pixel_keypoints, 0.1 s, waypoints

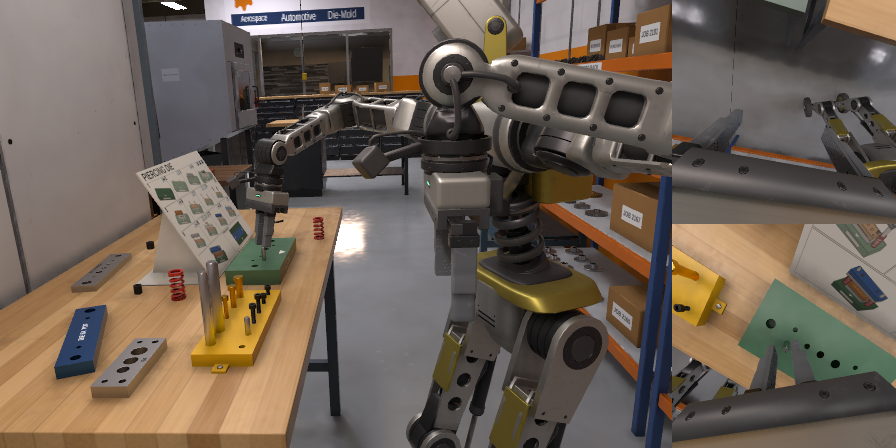R -172 40 1214, -11 99 12, -66 -16 74, 20. L 121 62 532, 5 97 25, 6 -26 96, 110. Base. Camera 1283, -4 -97 -25

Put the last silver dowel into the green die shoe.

R427444437429528433417521443 L616417500 B500500500
